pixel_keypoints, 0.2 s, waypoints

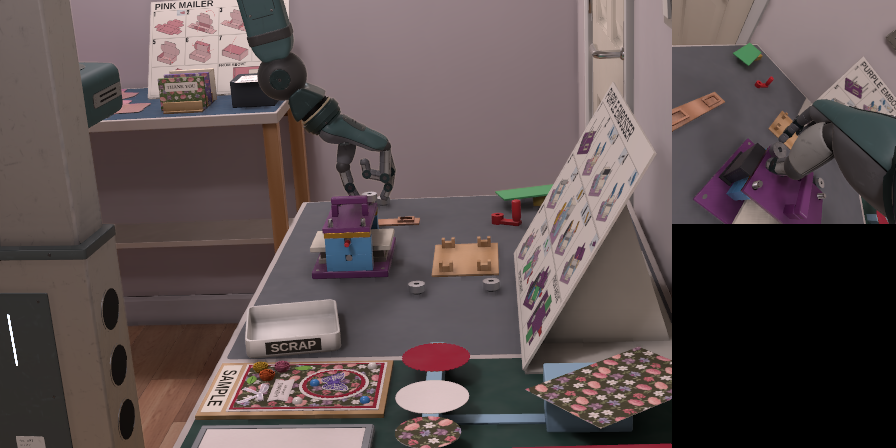R 56 -49 1792, 12 95 30, 99 -10 -9, 18, tips 15 23 124, 15 68 126, 7 45 65. Base. Camera 591, -8 -95 -30

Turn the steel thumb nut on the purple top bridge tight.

R526343500523454500543451500t500501500i500500500m499500506 B500500500
